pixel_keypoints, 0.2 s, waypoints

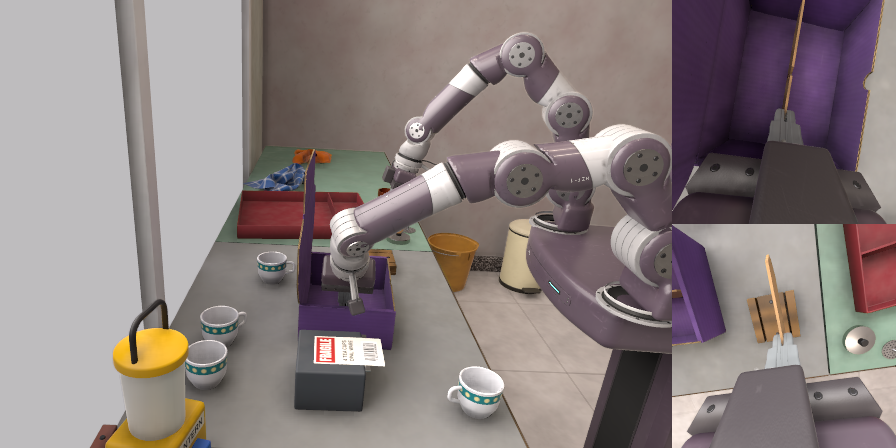R 135 -29 1290, -31 89 34, -2 -36 93, 2. L 19 154 999, -3 63 78, 100 7 -1, 2. Base. Camera 566, 6 -93 -36

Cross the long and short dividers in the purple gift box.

R566414467550482470549480465 L512566501512617501504616501 B500500500
